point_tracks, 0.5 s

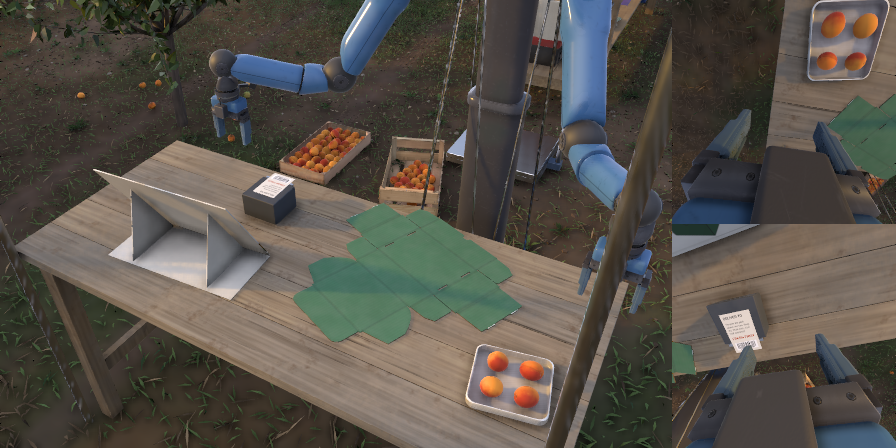R -300 -259 1818, 3 79 61, -85 -30 44, 86. L 549 145 1249, 3 79 61, -85 -31 43, 90. Base. Camera 1120, -3 -79 -61
0: (227.4, 97.2, 1.745)
1: (247.0, 139.1, 1.795)
2: (219.0, 130.4, 1.841)
10: (622.4, 249.2, 1.175)
11: (579.3, 285.2, 1.273)
12: (636.1, 304.7, 1.225)
base: (0.000, 0.000, 0.000)

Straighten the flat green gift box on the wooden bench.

0: (263.9, 112.8, 1.722)
1: (270.6, 152.5, 1.784)
2: (262.4, 149.2, 1.799)
10: (581.3, 238.4, 1.237)
11: (560.9, 280.9, 1.314)
12: (573.5, 286.1, 1.301)
